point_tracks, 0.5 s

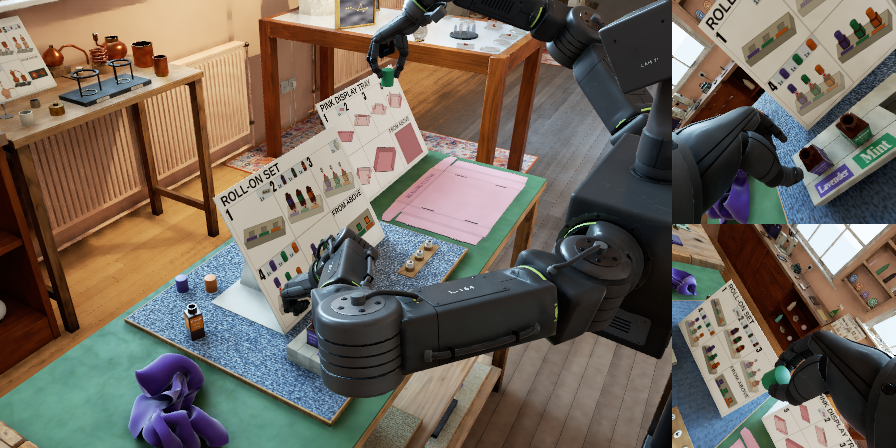R 105 -307 1222, 0 85 52, -99 -6 11, 18, tips 12 23 105, 20 54 105, 5 54 105, -9 36 47, -18 35 42. L -51 165 1081, 0 86 52, 81 30 -50, 26, tips 13 -13 105, 13 -66 106, 5 -36 63, -8 -34 55, -18 -33 49. Base. Camera 1678, 0 -85 -52
0: (389.5, 9.6, 1.159)
1: (396.3, 71.5, 1.219)
2: (377.4, 70.8, 1.224)
3: (0.012, 0.023, 0.105)
4: (0.020, 0.054, 0.105)
5: (0.005, 0.054, 0.105)
6: (-0.009, 0.036, 0.047)
7: (-0.018, 0.035, 0.042)
10: (305.3, 259.8, 1.019)
11: (316.8, 320.0, 1.070)
12: (296.7, 310.3, 1.092)
13: (0.013, -0.013, 0.105)
14: (0.013, -0.066, 0.106)
15: (0.005, -0.036, 0.063)
16: (-0.008, -0.034, 0.055)
17: (-0.018, -0.033, 0.049)
base: (0.000, 0.000, 0.000)

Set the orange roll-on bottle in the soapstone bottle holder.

0: (389.2, 9.7, 1.158)
1: (392.3, 71.4, 1.220)
2: (380.7, 71.0, 1.222)
3: (0.014, 0.037, 0.100)
4: (0.019, 0.046, 0.102)
5: (0.005, 0.049, 0.103)
10: (233.1, 260.5, 0.998)
11: (242.5, 325.4, 1.040)
12: (226.7, 312.6, 1.069)
13: (0.013, -0.012, 0.105)
14: (0.013, -0.067, 0.106)
